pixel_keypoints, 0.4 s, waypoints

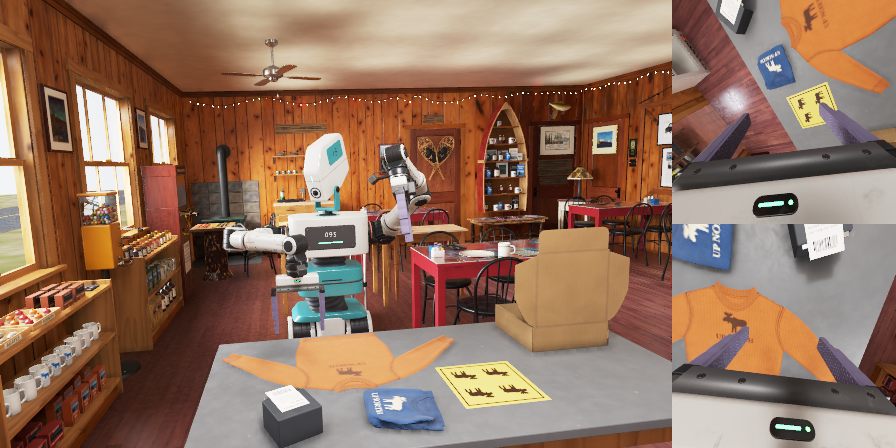R -112 321 1366, 4 100 8, -99 5 -12, 128. L 216 32 1333, 11 97 -23, 23 20 95, 128. Base. Camera 672, -4 -99 -13

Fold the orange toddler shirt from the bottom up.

R461596500 L563494495558555501579547503 B500500500
